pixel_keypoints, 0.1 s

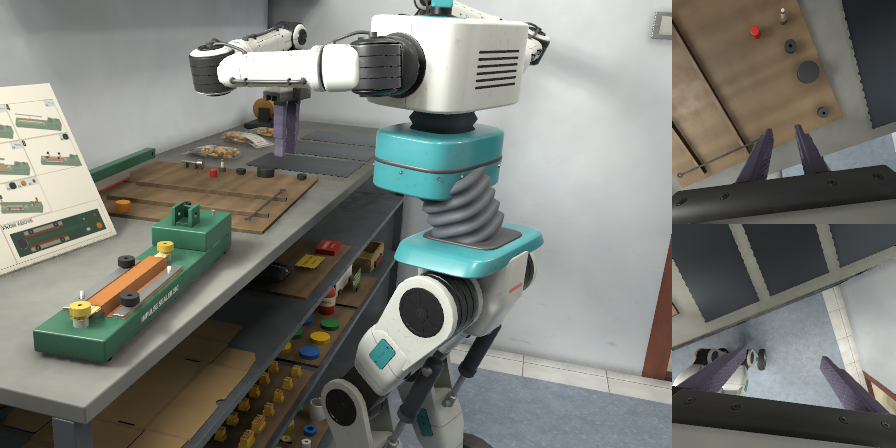R 223 -349 1896, -5 95 31, 72 -17 67, 128. L -118 -174 1610, -6 95 30, 49 -23 84, 37. Base. Camera 428, 5 -95 -30

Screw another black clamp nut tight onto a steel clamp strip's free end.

R583244500562313500596308500 L460317530463390530452395530 B500500500
